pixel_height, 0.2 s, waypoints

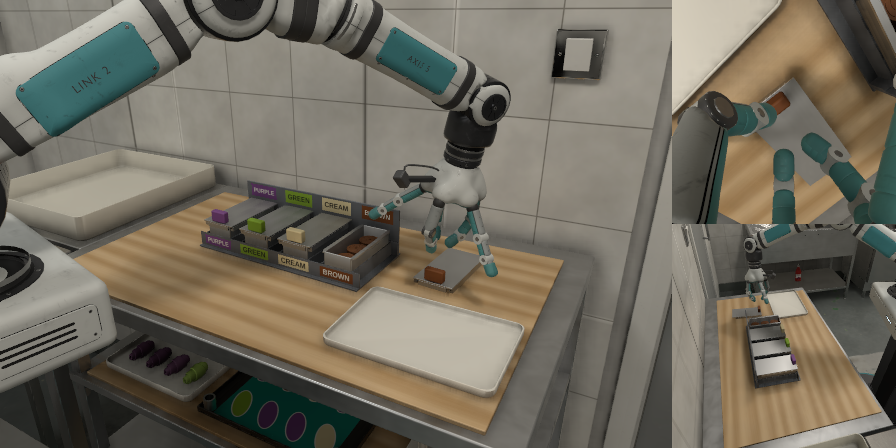R 168 394 862, -17 98 12, 58 0 81, 30, tips 0 -23 146, 113 -37 129, 13 18 146, -13 18 146, -110 -35 132. Base. Camera 492, -1 39 92, 100 2 0

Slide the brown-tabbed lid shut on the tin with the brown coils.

R437239098500500500499t500500500i500500500m499500500r501499500l497499497 B500500500
